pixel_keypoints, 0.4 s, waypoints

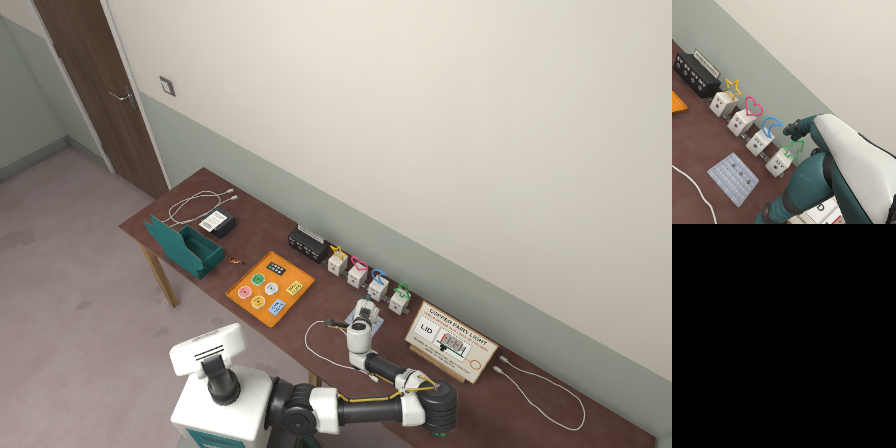R 87 322 1472, 1 40 92, 29 -88 38, 96, tips 15 -12 123, 24 105 124, 6 106 125, -10 40 66, -22 39 60. Base. Camera 1617, 4 -65 -76

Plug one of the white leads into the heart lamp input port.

R542646499537673507551628494t500500500i500500500m499500500r500500501l500500500 B500500500
